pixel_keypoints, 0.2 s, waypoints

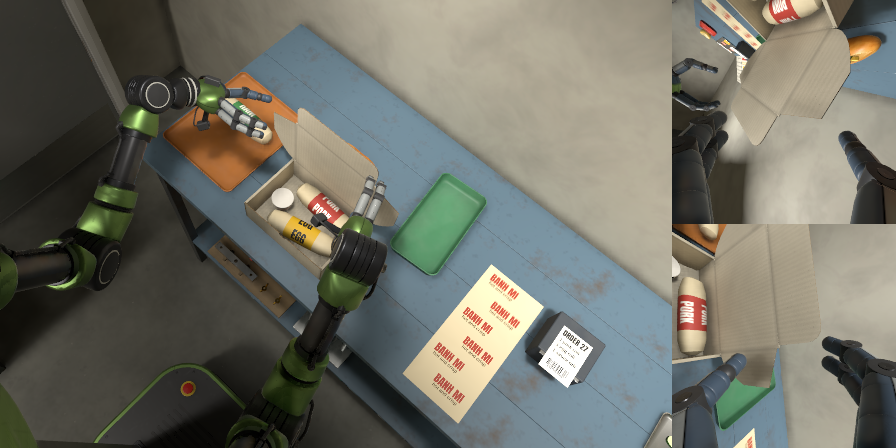R 55 -44 1045, 21 -63 74, 39 -64 -66, 81, tips 0 -50 146, 12 48 146, -12 48 146. L -161 -242 1150, 93 28 23, 1 -65 76, 120, tips 0 69 146, 12 -68 146, -12 -69 147. Base. Camera 2071, 8 -39 -92

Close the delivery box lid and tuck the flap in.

R502496501501466503523409500t500500500i500500500m500500500 L372306500429312498422357502t500500500m500500500 B500500500
